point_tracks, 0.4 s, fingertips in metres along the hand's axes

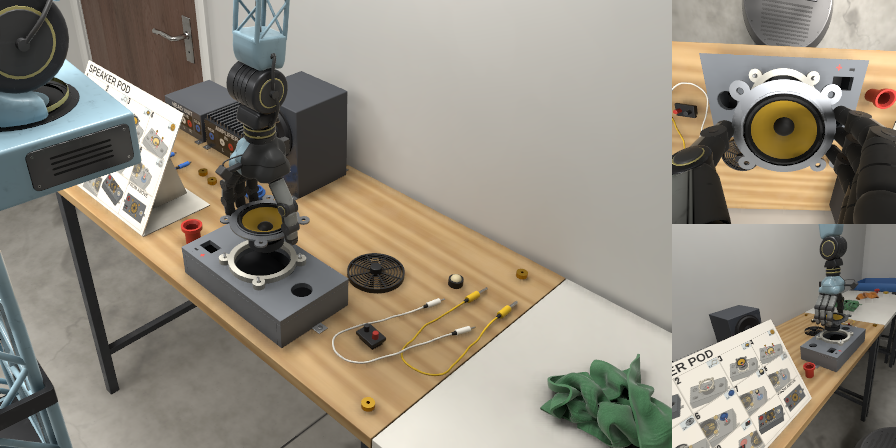R -142 -16 1442, -1 82 57, -69 -42 59, 135, tips 0 -80 177, 30 73 179, 0 78 178, -30 73 179. Base. Camera 996, 0 -82 -58
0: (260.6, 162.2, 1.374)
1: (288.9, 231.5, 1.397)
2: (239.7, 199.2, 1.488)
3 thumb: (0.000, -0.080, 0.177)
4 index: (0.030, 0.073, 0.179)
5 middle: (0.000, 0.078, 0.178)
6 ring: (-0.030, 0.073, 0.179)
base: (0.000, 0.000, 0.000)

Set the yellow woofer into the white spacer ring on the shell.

0: (257.2, 189.0, 1.395)
1: (283.0, 255.0, 1.422)
2: (238.7, 225.0, 1.504)
3 thumb: (0.000, -0.066, 0.179)
4 index: (0.030, 0.067, 0.179)
5 middle: (0.000, 0.066, 0.180)
6 ring: (-0.030, 0.067, 0.179)
